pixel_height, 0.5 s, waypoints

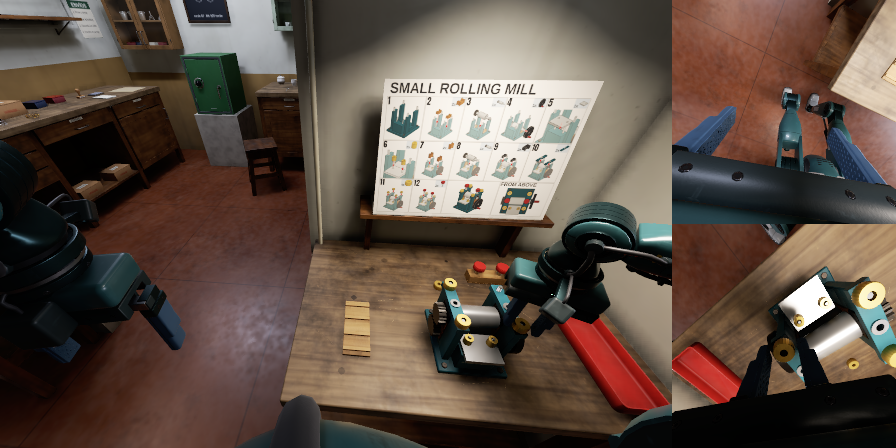R 329 410 242, 0 100 -1, -88 0 47, 32. L -251 289 146, 0 100 -1, 99 0 12, 110. Base. Camera 559, 0 61 79, 100 0 0

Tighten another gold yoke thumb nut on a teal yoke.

R522322150500412500468 L120342270 B500500500
